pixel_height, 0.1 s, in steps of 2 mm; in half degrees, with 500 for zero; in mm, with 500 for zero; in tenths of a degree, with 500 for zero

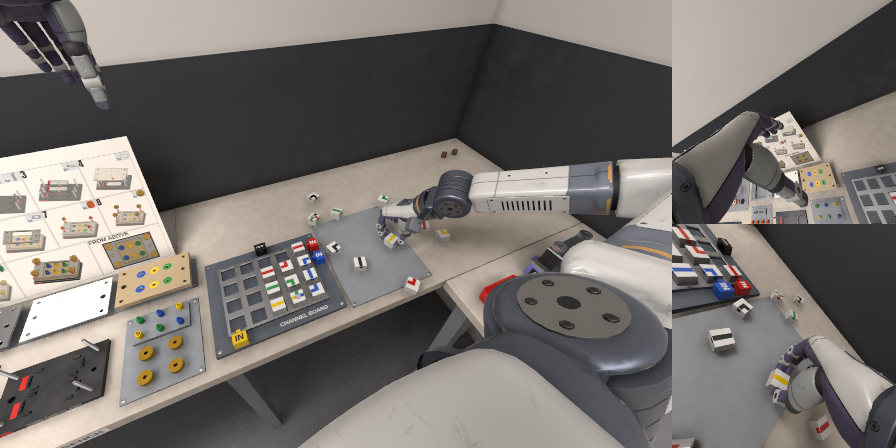R 144 534 475, 0 100 0, -70 0 71, 24, tips 15 26 124, 23 65 126, 7 65 125, -10 40 62, -21 39 56. L -325 135 394, 0 100 0, 61 0 -79, 96, tips 15 12 123, 21 -106 124, 4 -106 125, -13 -107 122, -28 -104 102. Base. Camera 1430, 0 71 70, 100 0 0

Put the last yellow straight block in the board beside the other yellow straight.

R388229464500502500485t500507498i499496499m500496499r500500498l500500499 L094085647 B500500500
